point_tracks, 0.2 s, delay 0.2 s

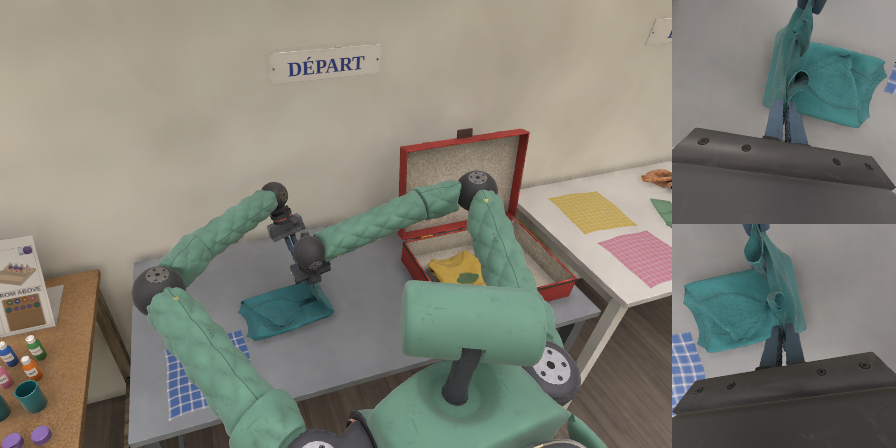R -76 173 1420, -2 46 89, 91 -36 21, 7. L -132 96 1514, 30 88 36, -88 40 -25, 5. Base. Camera 1192, 1 -78 -62
0: (309.3, 263.9, 1.314)
1: (306.5, 280.5, 1.418)
2: (314.5, 277.1, 1.423)
10: (282.5, 219.7, 1.471)
11: (291.4, 253.6, 1.511)
12: (298.3, 250.4, 1.517)
base: (0.000, 0.000, 0.000)

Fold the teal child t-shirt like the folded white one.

0: (285.4, 274.2, 1.295)
1: (286.1, 289.4, 1.401)
2: (294.1, 285.9, 1.405)
10: (260.4, 228.3, 1.453)
11: (271.7, 261.8, 1.494)
12: (279.0, 258.0, 1.500)
